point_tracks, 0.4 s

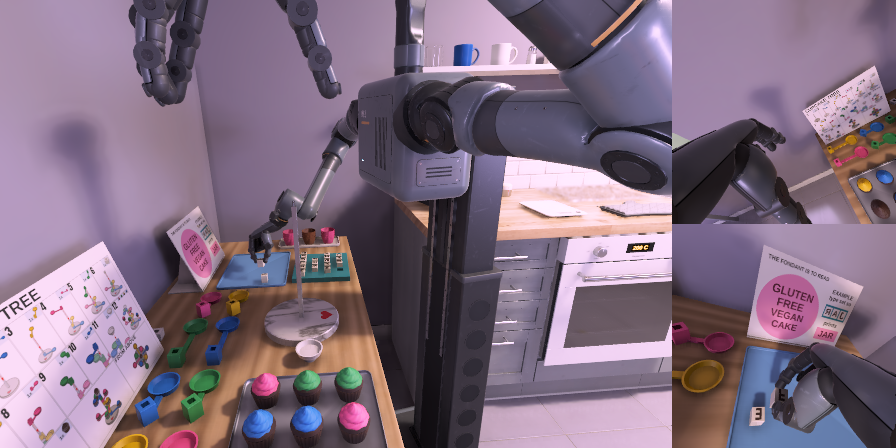R -256 118 1168, 0 100 7, -92 -3 38, 5, tips 16 31 123, 25 61 124, 6 44 64, -13 42 57. L -64 -108 261, 3 95 31, 97 -10 21, 96, tips 17 13 122, 29 -106 123, 6 -107 125, -18 -107 121. Base. Camera 549, -3 -95 -31
0: (259.5, 222.5, 1.160)
1: (263.1, 257.9, 1.163)
2: (256.9, 257.4, 1.172)
3: (0.016, 0.031, 0.123)
4: (0.025, 0.061, 0.124)
5: (0.006, 0.044, 0.064)
6: (-0.013, 0.042, 0.057)
10: (231.5, -117.1, 0.223)
11: (325.7, 80.5, 0.273)
12: (169.4, 82.5, 0.249)
13: (0.017, 0.013, 0.122)
14: (0.029, -0.106, 0.123)
15: (0.006, -0.107, 0.125)
16: (-0.018, -0.107, 0.121)
base: (0.000, 0.000, 0.000)

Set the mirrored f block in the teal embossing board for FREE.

0: (264.4, 221.1, 1.177)
1: (273.3, 254.7, 1.189)
2: (267.5, 255.8, 1.185)
3: (0.018, 0.041, 0.120)
4: (0.024, 0.051, 0.121)
5: (0.006, 0.044, 0.063)
6: (-0.013, 0.042, 0.056)
10: (231.1, -117.1, 0.223)
11: (325.4, 80.8, 0.273)
12: (168.9, 82.9, 0.248)
